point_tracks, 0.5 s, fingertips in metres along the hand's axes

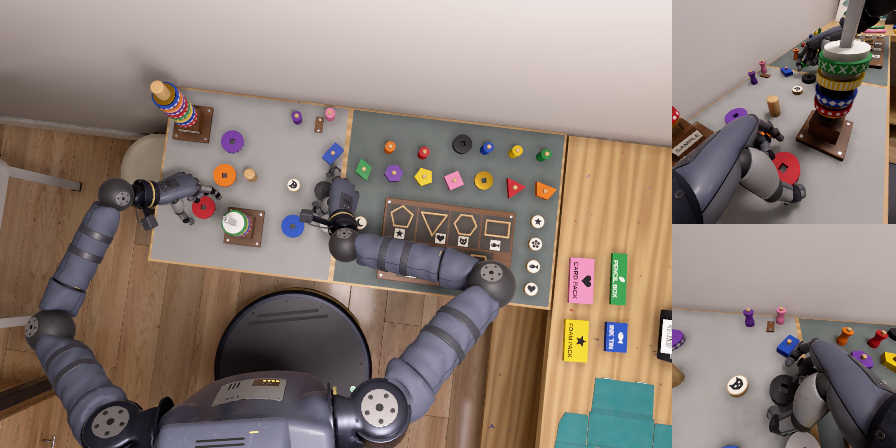R -34 -84 1437, -45 -15 88, 43 -90 7, 43, tips 14 7 118, 15 86 120, 6 44 74, -10 40 66, -22 39 59. L -318 -38 1428, 33 43 84, -75 66 -5, 48, tips 17 -4 125, 15 -91 126, 6 -43 73, -10 -41 63, -22 -40 57. Base. Camera 1458, 0 -7 -100
0: (343.8, 193.4, 1.332)
1: (315.3, 200.0, 1.435)
2: (326.3, 176.7, 1.439)
3 thumb: (0.014, 0.007, 0.118)
4 index: (0.015, 0.086, 0.120)
5 middle: (0.006, 0.044, 0.074)
6 ring: (-0.010, 0.040, 0.066)
7 little: (-0.022, 0.039, 0.059)
10: (174.9, 182.6, 1.327)
11: (191.7, 216.5, 1.426)
12: (213.3, 197.7, 1.430)
13 thumb: (0.017, -0.004, 0.125)
14 index: (0.015, -0.091, 0.126)
15 middle: (0.006, -0.043, 0.073)
16 ring: (-0.010, -0.041, 0.063)
17 little: (-0.022, -0.040, 0.057)
base: (0.000, 0.000, 0.000)

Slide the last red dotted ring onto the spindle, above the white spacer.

0: (343.8, 194.1, 1.335)
1: (315.6, 199.7, 1.439)
2: (327.0, 177.1, 1.443)
3 thumb: (0.015, 0.009, 0.117)
4 index: (0.015, 0.084, 0.117)
5 middle: (0.006, 0.044, 0.075)
7 little: (-0.021, 0.039, 0.059)
10: (174.2, 181.8, 1.335)
11: (190.7, 215.7, 1.434)
12: (212.4, 196.9, 1.438)
13 thumb: (0.016, -0.003, 0.125)
14 index: (0.015, -0.090, 0.125)
15 middle: (0.006, -0.044, 0.073)
16 ring: (-0.010, -0.041, 0.066)
17 little: (-0.021, -0.040, 0.058)
